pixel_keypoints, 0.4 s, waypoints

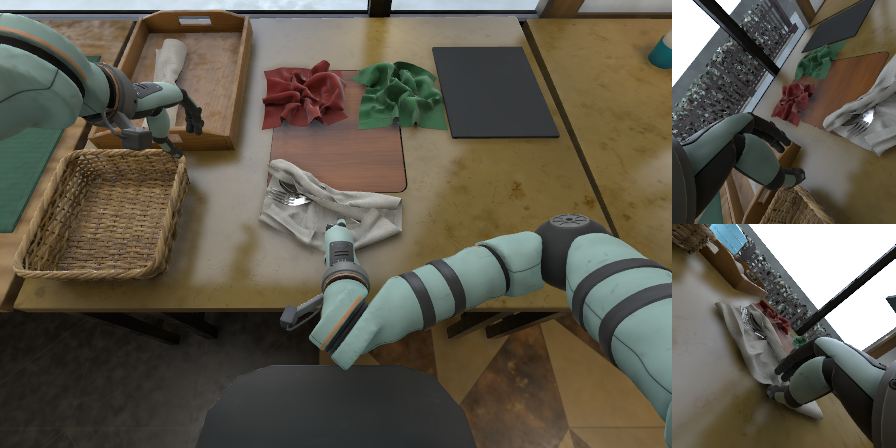R 0 36 568, 0 7 100, -1 -100 7, 16, tips 13 25 105, 18 54 105, 4 54 106. L -220 -124 481, 0 46 89, -33 84 -44, 34, tips 13 -16 104, 18 -63 105, 3 -62 105. Base. Head 0 52. Camera 542, 0 -46 -89

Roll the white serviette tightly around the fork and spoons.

R499542479499560482499523484t500500500i500500500m500500500 L308264501341391502359355498t500500500i500499500m500500500 B499499500
